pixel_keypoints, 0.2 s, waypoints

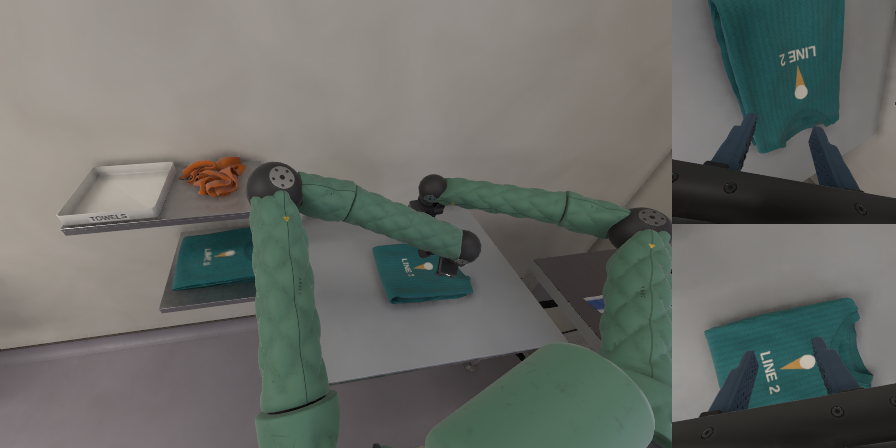R 315 -10 1145, 6 48 87, 99 -16 2, 57. L 336 129 1000, 3 33 94, 27 -91 31, 55. Base. Camera 966, 2 -74 -67

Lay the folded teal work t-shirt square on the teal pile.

R590469495573498497593493496 L615546498606541498598573502
